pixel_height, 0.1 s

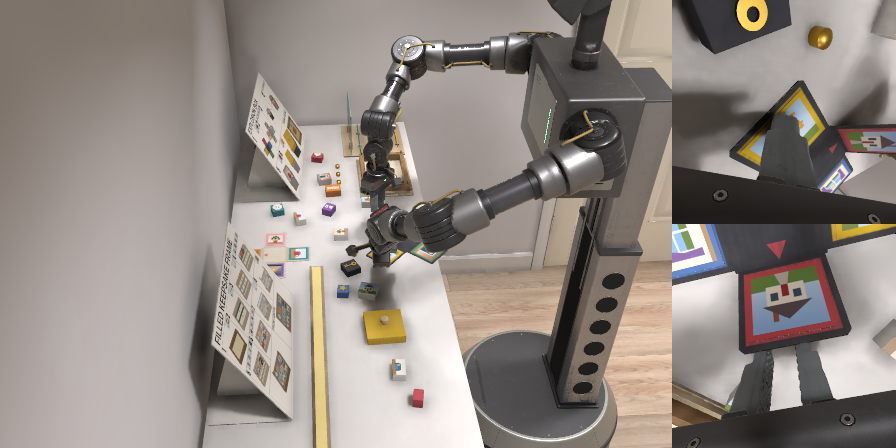R 98 1254 1743, 0 100 0, -64 0 -77, 20. L 96 1304 1574, 0 81 59, -1 -59 81, 0. Base. Camera 1321, -1 60 80, 100 2 0

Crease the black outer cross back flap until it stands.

R386207081500500499500 L378255013500500500501 B500500500
